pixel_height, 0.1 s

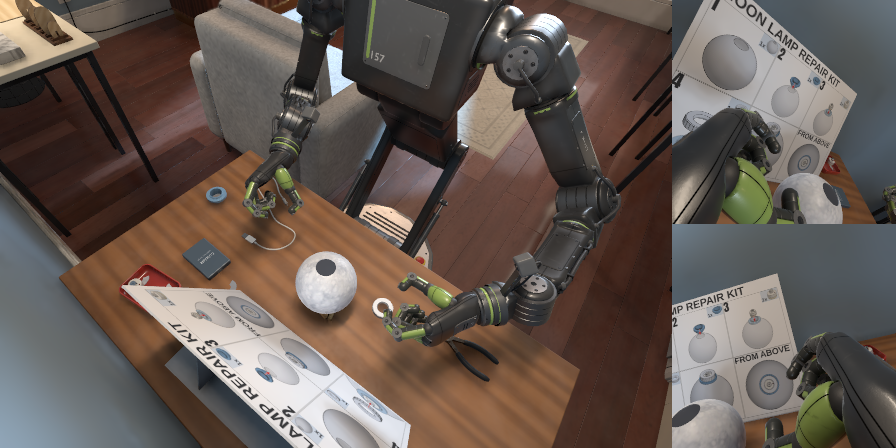R -88 544 415, 30 51 -81, -84 -26 -48, 28, tips 16 14 111, 17 72 108, 6 43 74, -10 40 67, -21 39 60. L 112 529 245, -84 21 50, 52 1 86, 25, tips 16 -19 106, 16 -74 108, 6 -44 74, -10 -40 66, -22 -39 60. Base. Camera 699, 4 80 60, 100 -5 0

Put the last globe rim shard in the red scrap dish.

R263221143517507501489t501510496i500496500m500500500r500500500l501500500 L389296170500500500501t500500500i500499500m500500499r500500499l500500500 B500500500
